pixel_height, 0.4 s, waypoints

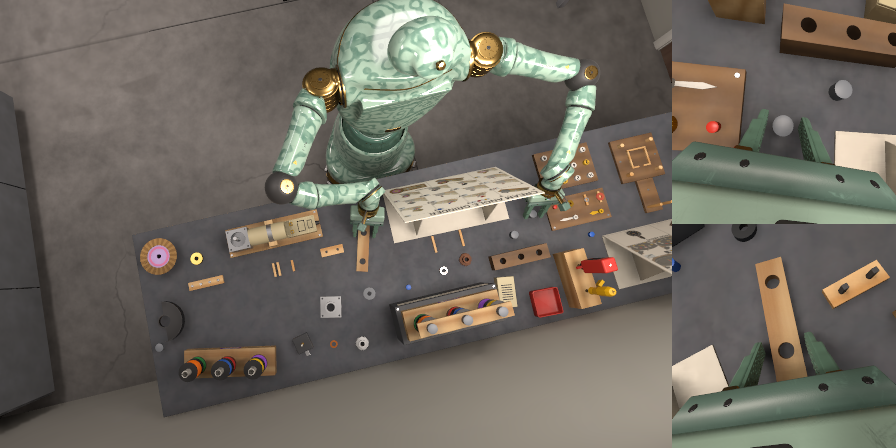R 108 1388 137, -3 84 -54, -100 0 6, 56. L 705 1386 204, 4 85 -52, -100 -1 -9, 43. Base. Camera 1405, 1 99 12, 100 -1 0

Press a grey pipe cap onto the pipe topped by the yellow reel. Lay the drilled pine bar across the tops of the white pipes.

R363233017500500500458 L532214019499500500458 B500500500
